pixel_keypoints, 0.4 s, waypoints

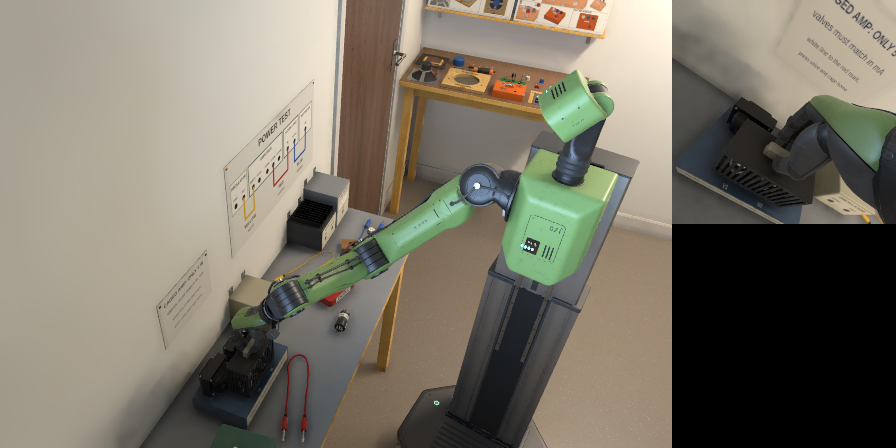R -215 302 1430, -4 79 62, -94 -24 25, 9, tips 15 33 124, 24 57 125, 6 57 125, -10 43 56. Base. Camera 1300, 4 -78 -63

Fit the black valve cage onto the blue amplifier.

R410635503417685504409682503t504528488i498486495m500487493r500500500 B499500500
